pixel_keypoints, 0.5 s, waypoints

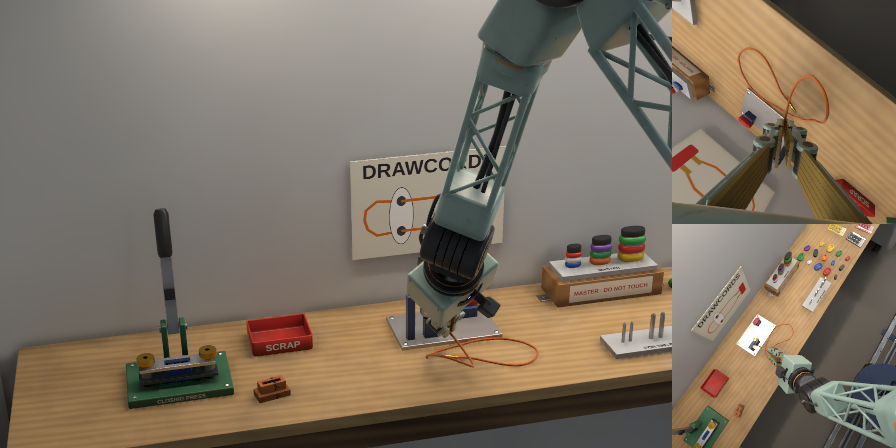R 186 169 1823, 4 42 91, -76 60 -25, 3. Camera 1846, -3 -91 -41

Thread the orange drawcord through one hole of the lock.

R610600508612630508600645508
